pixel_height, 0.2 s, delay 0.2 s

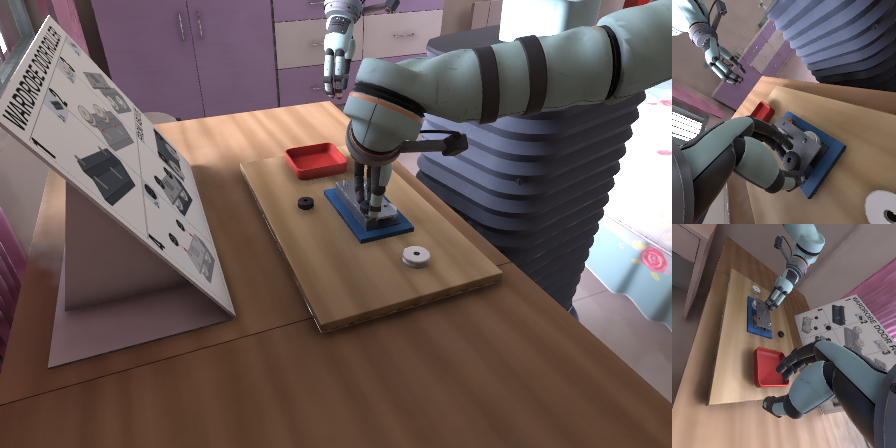R 6 262 824, 0 100 0, -32 0 -95, 33, tips 12 16 104, 20 62 105, 6 62 105. L 44 331 547, -1 100 0, 18 0 -98, 30, tips 12 -18 105, 21 -60 106, 6 -61 106. Base. Camera 392, 0 55 83, 100 0 0

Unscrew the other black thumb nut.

R339087129t500501500i500500500 L369202060500503499497t500497500i500503500m500503500 B500500500
